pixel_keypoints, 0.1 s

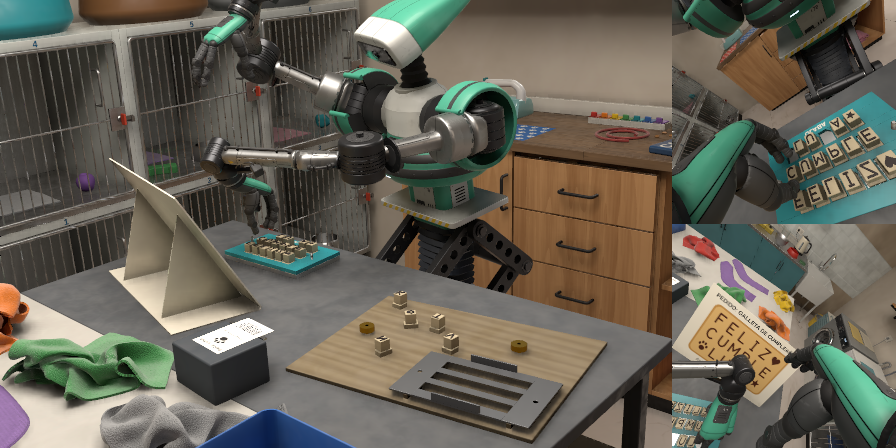R -240 -322 1784, 6 95 32, -83 23 -52, 96, tips 15 -12 123, 21 106 124, 4 106 125, -13 107 122, -28 104 102. L -173 4 1892, 8 94 33, -59 31 -74, 29, tips 15 -24 124, 24 -69 126, 7 -68 125, -10 -41 58, -22 -41 52. Base. Camera 667, -6 -95 -32

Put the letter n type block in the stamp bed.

R385198499414276499367286499 L427427474427508472439495478t500501500i500499499m500499500r500502504l500501503
